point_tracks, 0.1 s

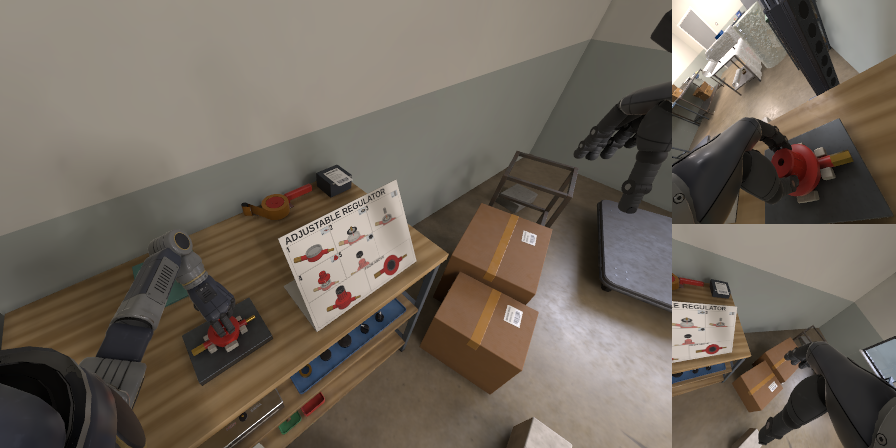R 344 -64 358, 0 72 70, 21 -68 70, 96, tips 15 -12 123, 21 106 124, 4 106 125, -13 107 122, -28 104 102. L -301 260 726, 0 72 70, -76 -45 47, 33, tips 15 -22 124, 24 -69 125, 6 -71 125, -10 -43 56, -22 -42 51. Base. Head 12 44. Camera 780, 0 -72 -70
0: (686.9, 69.3, 0.275)
1: (628.7, 201.1, 0.317)
2: (585.8, 150.1, 0.399)
3: (0.015, -0.012, 0.123)
4: (0.021, 0.106, 0.124)
5: (0.004, 0.106, 0.125)
6: (-0.013, 0.107, 0.122)
7: (-0.028, 0.104, 0.102)
10: (203.3, 299.0, 0.642)
11: (213.0, 317.4, 0.738)
12: (224.6, 330.0, 0.713)
13: (0.015, -0.022, 0.124)
14: (0.024, -0.069, 0.125)
15: (0.006, -0.071, 0.125)
16: (-0.010, -0.043, 0.056)
17: (-0.022, -0.042, 0.051)
base: (0.000, 0.000, 0.000)
head: (0.211, 0.769)

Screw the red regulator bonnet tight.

0: (686.8, 69.5, 0.275)
1: (628.5, 201.3, 0.317)
2: (585.7, 150.2, 0.399)
10: (203.3, 299.4, 0.643)
11: (214.4, 319.3, 0.735)
12: (222.5, 328.7, 0.717)
13: (0.014, -0.045, 0.117)
14: (0.022, -0.058, 0.122)
15: (0.006, -0.058, 0.121)
17: (-0.021, -0.042, 0.051)
